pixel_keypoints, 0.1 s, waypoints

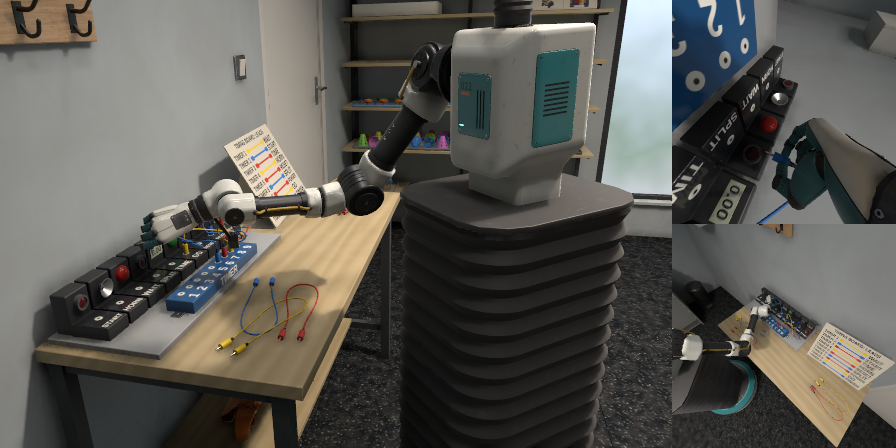R -448 42 1266, -81 29 51, -42 32 -85, 1, tips 19 35 106, 20 57 108, 7 45 62, -10 44 55, -22 43 50. Base. Camera 1307, -3 -94 -34

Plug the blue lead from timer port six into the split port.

R344508502313529500309531505t501508496i501492495m500500501r499500501l500500500 B500500500
